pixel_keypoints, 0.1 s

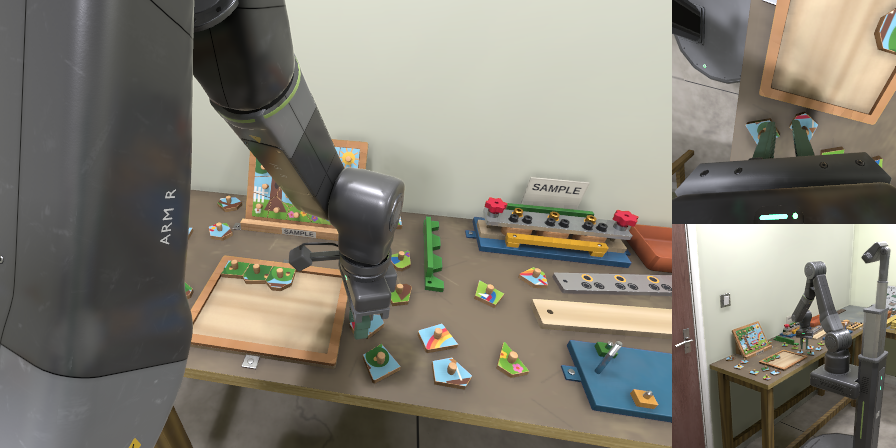R 35 155 585, -2 80 60, -19 -60 78, 23. Base. Camera 1331, 2 -80 -60

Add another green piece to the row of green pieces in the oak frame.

R547584461543685464535651466 B500500500
